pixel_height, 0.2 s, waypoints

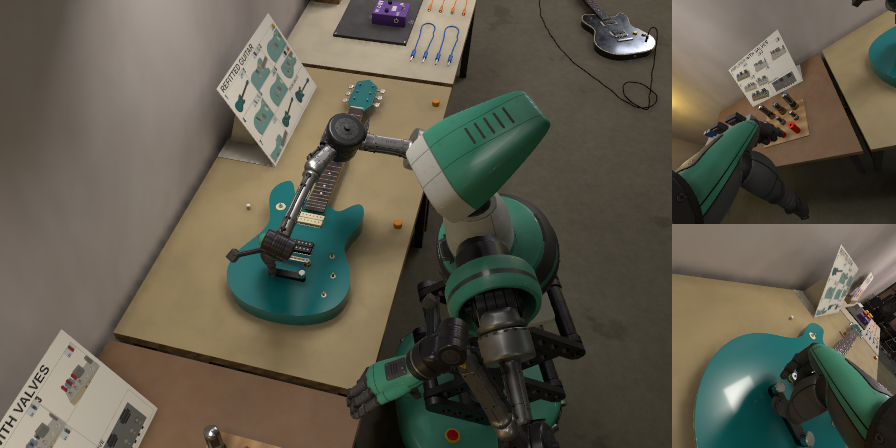R -202 1319 1076, -1 100 2, -25 -2 97, 17, tips 14 25 124, 15 69 125, 7 44 68, -10 41 60, -22 40 54. L 59 1142 613, 0 100 0, 100 0 7, 96, tips 15 12 123, 21 -106 124, 4 -106 125, -13 -107 122, -28 -104 102. Base. Camera 1400, -2 74 68, 100 3 0

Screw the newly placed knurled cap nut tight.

R269262089500500500501t501500500i500500500m499500505r500498504l501499504 L384395258 B500500500
